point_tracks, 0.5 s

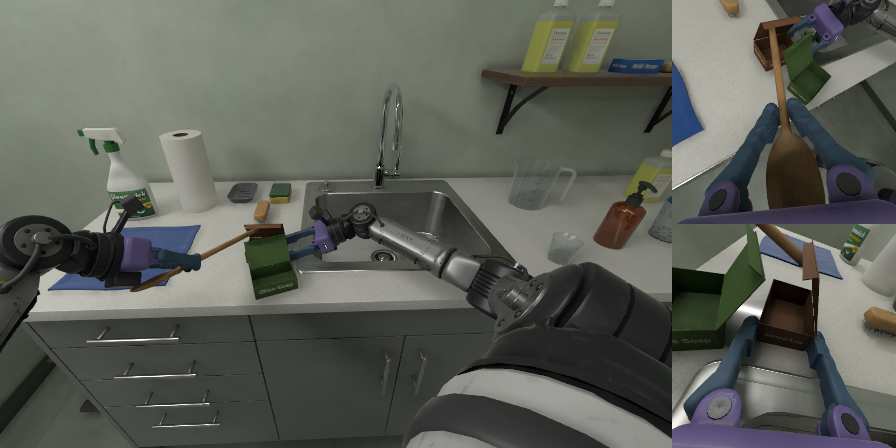R -125 62 718, -93 33 13, -8 -54 84, 60. L -270 71 525, 50 19 84, 86 -20 -47, 9. Camera 1370, 0 -84 -54
0: (329.6, 232.0, 0.703)
1: (283.9, 257.8, 0.685)
2: (286.2, 238.3, 0.752)
10: (112.3, 255.3, 0.424)
11: (193.0, 260.5, 0.518)
12: (183.2, 262.7, 0.532)

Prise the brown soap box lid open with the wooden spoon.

0: (329.5, 232.0, 0.703)
1: (284.0, 257.6, 0.686)
2: (286.1, 238.8, 0.751)
10: (134.4, 240.0, 0.457)
11: (203.7, 244.4, 0.558)
12: (196.9, 246.4, 0.566)
